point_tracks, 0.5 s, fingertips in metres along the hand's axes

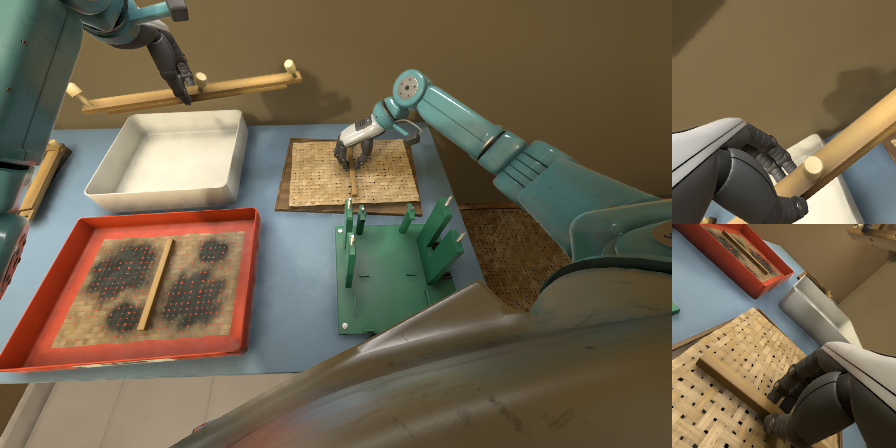R 41 -156 658, -7 54 84, -100 -4 -6, 9, tips 15 34 124, 25 57 126, 6 58 125. L -267 -237 441, 4 48 88, 31 83 -46, 24, tips 15 -27 124, 24 -65 125, 7 -66 125. Base. Head -26 57. Camera 513, 0 -54 -84
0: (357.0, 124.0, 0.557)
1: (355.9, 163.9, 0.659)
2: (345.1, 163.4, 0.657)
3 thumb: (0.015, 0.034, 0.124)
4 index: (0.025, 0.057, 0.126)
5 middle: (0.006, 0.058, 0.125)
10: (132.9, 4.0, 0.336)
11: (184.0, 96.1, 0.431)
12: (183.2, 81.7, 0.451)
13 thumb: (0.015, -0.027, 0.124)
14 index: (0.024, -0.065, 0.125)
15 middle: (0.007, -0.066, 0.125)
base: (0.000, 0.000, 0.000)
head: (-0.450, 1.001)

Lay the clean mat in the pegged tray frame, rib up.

0: (357.9, 113.4, 0.536)
1: (354.9, 156.4, 0.637)
2: (347.1, 156.0, 0.636)
3 thumb: (0.017, 0.049, 0.119)
4 index: (0.022, 0.049, 0.123)
5 middle: (0.006, 0.053, 0.123)
10: (132.3, 3.6, 0.335)
11: (183.6, 93.3, 0.434)
12: (183.0, 83.7, 0.448)
13 thumb: (0.017, -0.045, 0.119)
14 index: (0.023, -0.056, 0.122)
15 middle: (0.006, -0.058, 0.122)
